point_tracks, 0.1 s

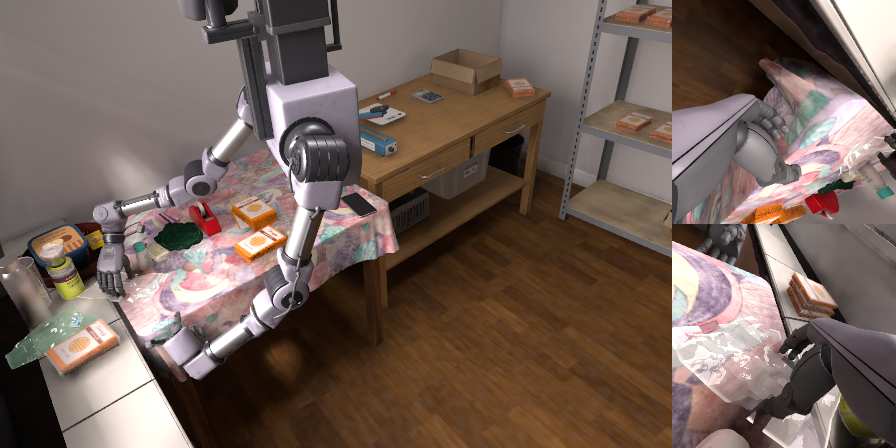R -673 193 1670, 8 82 56, -2 57 -82, 71, tips 14 2 124, 24 88 125, 5 87 125, -14 83 122, -36 83 109. L -450 290 1522, -31 -52 79, -9 -81 -57, 48, tips 15 -15 124, 23 -78 126, 5 -78 125, -14 -79 122, -35 -79 109. Base. Camera 1064, -9 -82 -57
0: (112.0, 253.8, 1.603)
1: (128.9, 274.3, 1.708)
2: (118.7, 293.2, 1.633)
3: (0.014, 0.002, 0.124)
4: (0.024, 0.088, 0.125)
5: (0.005, 0.087, 0.125)
6: (-0.014, 0.083, 0.122)
7: (-0.036, 0.083, 0.109)
10: (183.3, 352.6, 1.427)
11: (176.9, 314.5, 1.502)
12: (182.9, 330.9, 1.541)
13: (0.015, -0.015, 0.124)
14: (0.023, -0.078, 0.126)
15: (0.005, -0.078, 0.125)
16: (-0.014, -0.079, 0.122)
17: (-0.035, -0.079, 0.109)
base: (0.000, 0.000, 0.000)

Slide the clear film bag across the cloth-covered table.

0: (117.2, 256.4, 1.599)
1: (134.5, 276.3, 1.706)
2: (123.8, 296.6, 1.626)
3: (0.015, -0.001, 0.124)
4: (0.025, 0.094, 0.125)
5: (0.005, 0.094, 0.125)
6: (-0.015, 0.094, 0.122)
7: (-0.038, 0.092, 0.108)
10: (183.8, 352.7, 1.427)
11: (177.6, 315.3, 1.504)
12: (183.1, 330.4, 1.539)
13: (0.015, -0.016, 0.124)
14: (0.023, -0.076, 0.126)
15: (0.005, -0.077, 0.125)
16: (-0.014, -0.078, 0.122)
17: (-0.035, -0.078, 0.109)
